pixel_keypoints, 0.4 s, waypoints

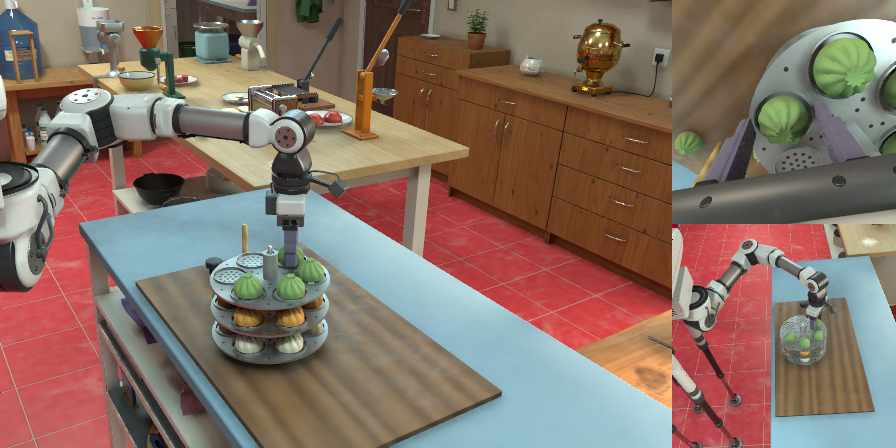R -81 50 1240, -3 92 39, 2 39 -92, 60. Base. Camera 706, 4 -92 -40

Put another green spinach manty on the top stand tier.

R452415503454496503448522503 B500500500
